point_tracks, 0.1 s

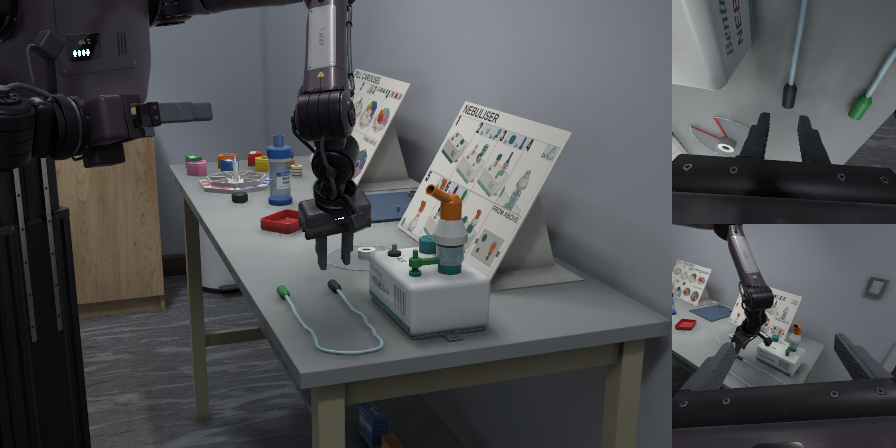R -193 -121 1028, 71 -13 69, 69 -8 -72, 110. L -3 59 1486, -1 77 63, -95 20 -26, 31. Base. Camera 1312, -1 -96 -27
0: (76.8, 125.0, 0.945)
1: (140.7, 128.5, 1.075)
2: (202.6, 110.0, 0.982)
10: (333.9, 201.9, 1.410)
11: (318.8, 261.0, 1.480)
12: (347.2, 254.8, 1.493)
base: (0.000, 0.000, 0.000)

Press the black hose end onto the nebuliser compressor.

0: (77.1, 124.7, 0.945)
1: (141.0, 128.3, 1.075)
2: (202.9, 109.7, 0.982)
10: (333.7, 208.2, 1.413)
11: (318.8, 266.8, 1.483)
12: (347.2, 260.7, 1.496)
